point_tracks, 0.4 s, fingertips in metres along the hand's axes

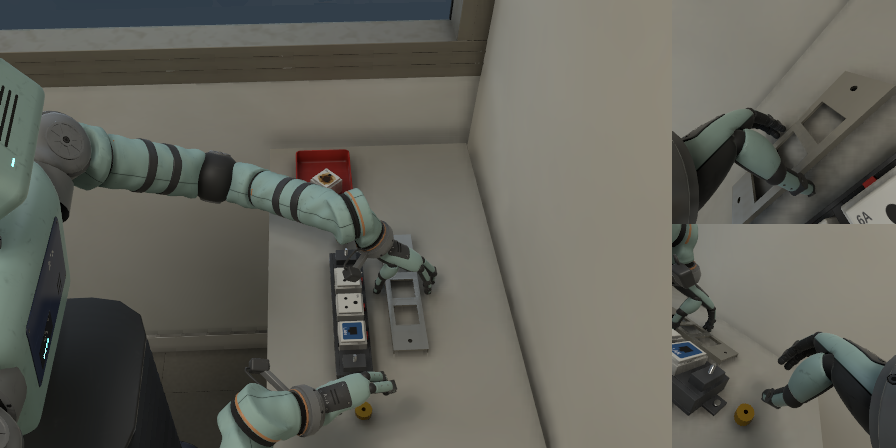R 43 241 1022, 35 26 90, 89 -40 -23, 40, tips 13 13 105, 17 65 105, 4 67 105. L 117 112 1245, -1 67 74, -100 3 -4, 75, tips 13 5 105, 18 -83 105, 3 -83 106. Base. Camera 1011, 1 -67 -74
0: (335.8, 385.9, 0.914)
1: (346.6, 397.7, 1.029)
2: (384.1, 383.5, 1.015)
3 thumb: (0.013, 0.013, 0.105)
4 index: (0.017, 0.065, 0.105)
5 middle: (0.004, 0.067, 0.105)
10: (407.2, 242.4, 1.156)
11: (374.5, 288.0, 1.243)
12: (428.5, 286.0, 1.247)
13 thumb: (0.013, 0.005, 0.105)
14 index: (0.018, -0.083, 0.105)
15 middle: (0.003, -0.083, 0.106)
base: (0.000, 0.000, 0.000)

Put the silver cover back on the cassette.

0: (335.7, 386.0, 0.914)
1: (346.5, 397.7, 1.029)
2: (384.1, 383.5, 1.015)
3 thumb: (0.013, 0.013, 0.104)
4 index: (0.017, 0.066, 0.105)
5 middle: (0.004, 0.066, 0.105)
10: (407.2, 242.3, 1.156)
11: (384.2, 287.6, 1.244)
12: (418.9, 286.3, 1.246)
13 thumb: (0.013, -0.010, 0.105)
14 index: (0.018, -0.071, 0.105)
15 middle: (0.004, -0.074, 0.105)
